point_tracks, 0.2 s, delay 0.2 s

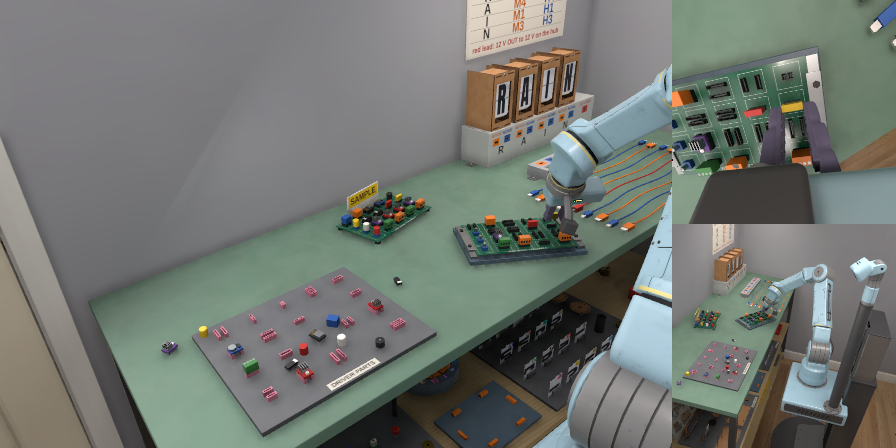R 436 -19 1071, 6 58 81, 99 -10 0, 18. Base. Camera 577, -8 -88 -47
0: (567.7, 174.6, 0.974)
1: (540.8, 214.5, 1.071)
2: (559.4, 212.6, 1.071)
base: (0.000, 0.000, 0.000)

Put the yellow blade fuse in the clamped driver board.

0: (566.7, 180.3, 0.979)
1: (544.4, 219.0, 1.076)
2: (554.2, 218.0, 1.076)
